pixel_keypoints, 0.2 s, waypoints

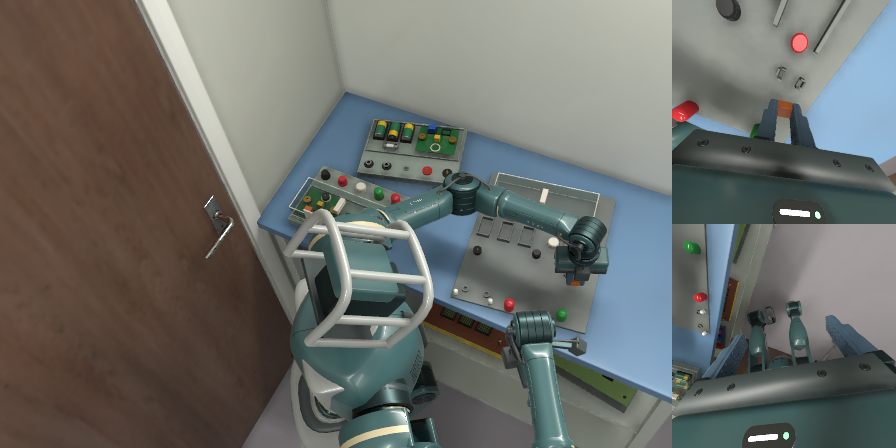R 367 289 1397, 15 53 84, 15 82 -55, 110. L 566 132 1695, 15 53 84, 98 1 -19, 18. Base. Camera 2477, -15 -53 -84

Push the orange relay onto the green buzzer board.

R690684500 L724496506723536507714536505 B500500500
